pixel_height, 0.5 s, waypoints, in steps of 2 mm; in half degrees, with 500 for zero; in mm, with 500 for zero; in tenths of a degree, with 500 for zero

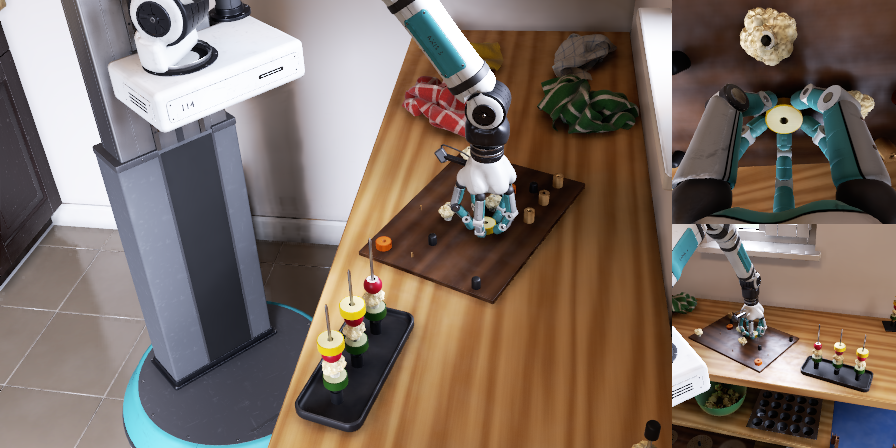R 204 951 1271, 0 100 0, 100 0 -6, 36, tips 0 -25 147, 24 -8 147, 16 21 148, -15 21 147, -25 -8 147. Base. Camera 1797, -5 59 81, 100 8 0

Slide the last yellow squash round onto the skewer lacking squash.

R483214432500500500483t500513495i487504494m491487493r509488493l514505493 B500500500
